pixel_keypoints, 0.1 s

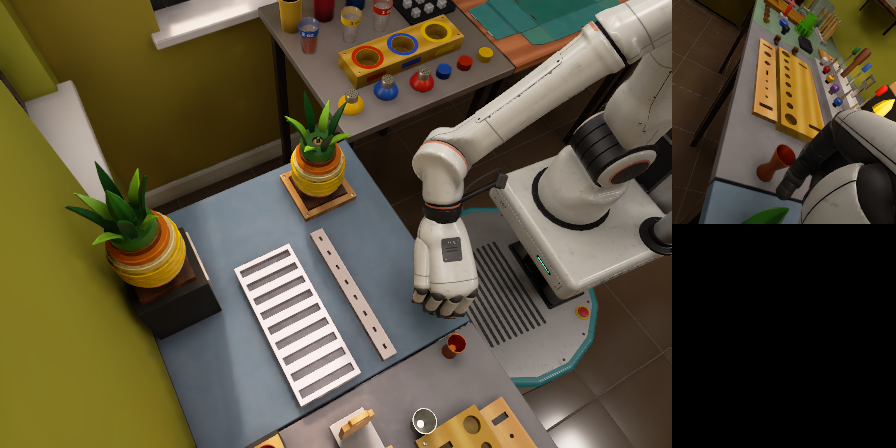R 204 140 963, -6 53 85, 15 84 -52, 21, tips 22 37 177, 22 96 178, 9 62 105, -14 57 94, -30 55 85. Base. Camera 982, 4 -48 -88

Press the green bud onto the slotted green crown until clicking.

R618567512600597509604621512t499504500i499495499m500500500r500500500l500500500
